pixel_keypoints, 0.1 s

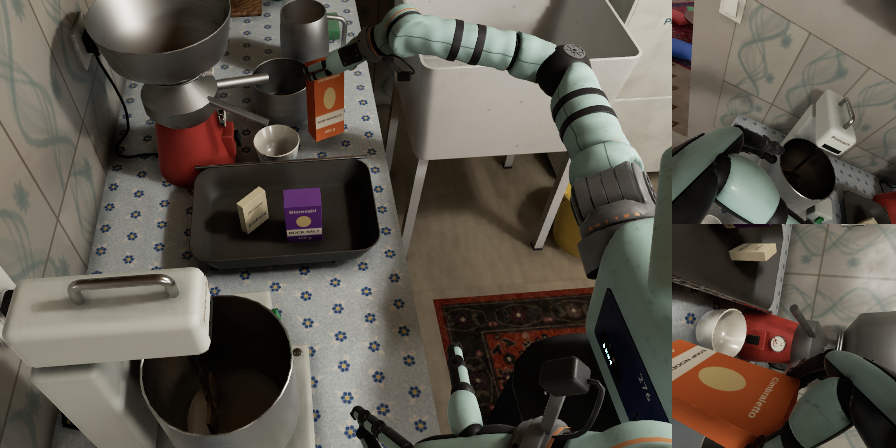R -18 -313 1192, -36 -9 93, -88 38 -30, 64, tips 14 2 106, 17 79 106, 3 79 105. L 63 140 509, -28 -44 86, 81 -59 -3, 81, tips 13 10 103, 18 -89 104, 3 -89 105. Camera 950, 0 -62 -79

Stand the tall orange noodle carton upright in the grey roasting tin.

R509231452505241455473256460t500538496i499472498m500482498 L639889498620692499525792499
